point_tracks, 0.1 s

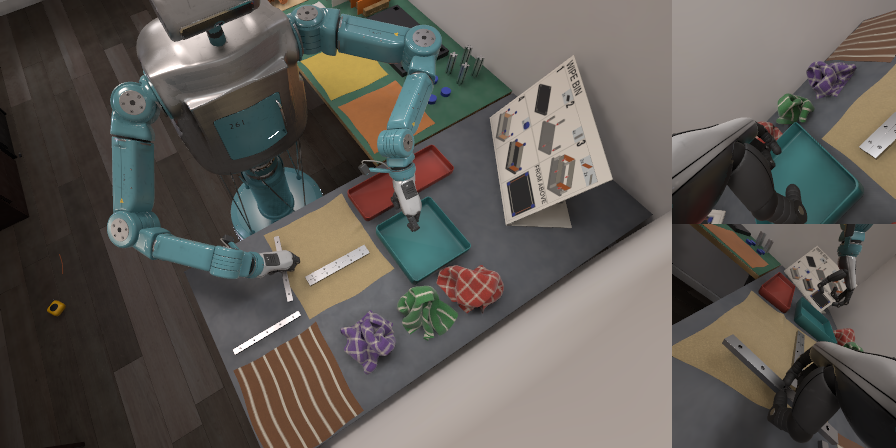R -148 131 1038, 5 44 90, 95 -29 9, 3, tips 18 34 106, 18 60 107, 7 44 63. L 184 -18 1000, 4 44 90, -45 -80 41, 32, tips 15 -15 109, 15 -79 109, 6 -44 74. Base. Camera 1781, -5 -44 -90
0: (274.7, 253.9, 0.930)
1: (279.1, 270.3, 1.037)
2: (287.0, 267.9, 1.039)
3: (0.018, 0.034, 0.106)
4: (0.018, 0.060, 0.107)
5: (0.007, 0.044, 0.063)
10: (408.2, 194.4, 0.892)
11: (397.3, 209.2, 1.011)
12: (407.1, 224.1, 0.990)
13: (0.015, -0.015, 0.109)
14: (0.015, -0.079, 0.109)
15: (0.006, -0.044, 0.074)
base: (0.000, 0.000, 0.000)

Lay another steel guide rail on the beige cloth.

0: (279.1, 252.1, 0.925)
1: (283.4, 268.3, 1.033)
2: (290.4, 267.1, 1.033)
3: (0.018, 0.038, 0.104)
4: (0.019, 0.058, 0.105)
10: (408.1, 194.3, 0.892)
11: (397.2, 209.1, 1.011)
12: (407.1, 224.0, 0.990)
